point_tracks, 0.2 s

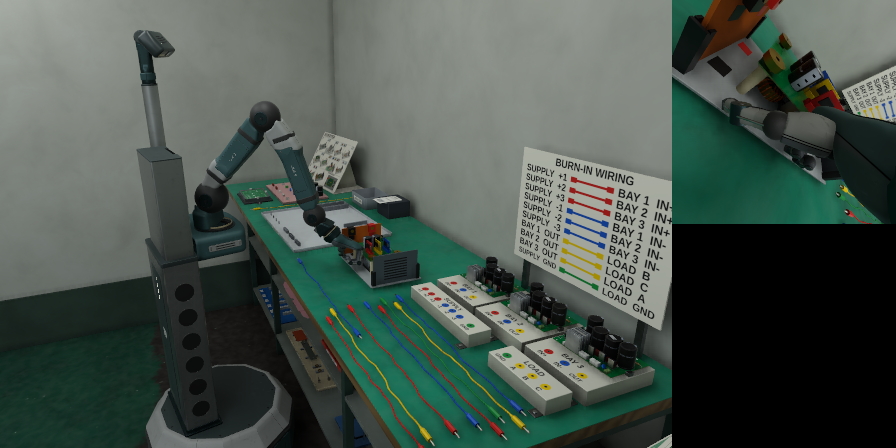R 60 161 1716, 10 99 12, 99 -11 6, 0, tips 104 27 80, 21 32 70, 3 31 70. Base. Camera 1527, -3 -94 -33
0: (349.1, 235.6, 1.702)
1: (349.6, 270.4, 1.715)
2: (355.4, 269.7, 1.717)
3: (0.104, 0.027, 0.080)
4: (0.021, 0.032, 0.070)
5: (0.003, 0.031, 0.070)
base: (0.000, 0.000, 0.000)

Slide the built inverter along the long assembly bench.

0: (348.7, 236.1, 1.697)
1: (348.8, 270.9, 1.712)
2: (354.6, 270.3, 1.713)
5: (0.006, 0.034, 0.073)
